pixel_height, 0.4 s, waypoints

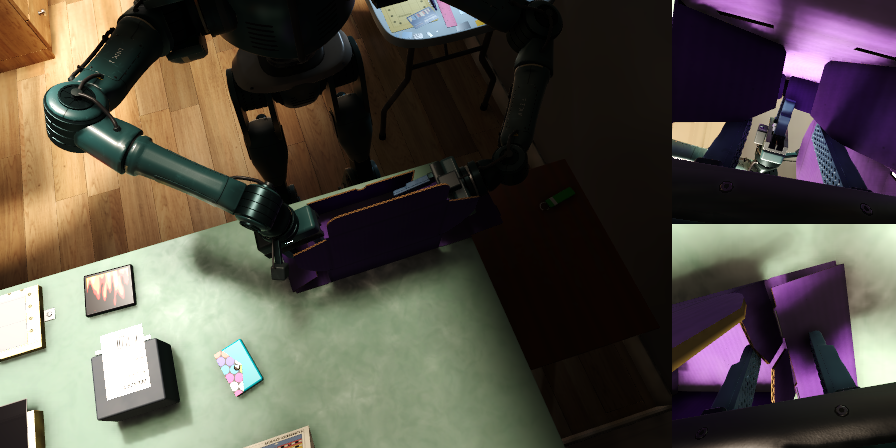R -102 905 332, 29 96 1, -92 28 -27, 47. L 85 889 407, -92 31 -26, 27 1 -96, 57. Base. Camera 1259, -5 92 39, 100 6 0

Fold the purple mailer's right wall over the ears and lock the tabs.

R306251339464505520480 L402210365502500500499 B499500500
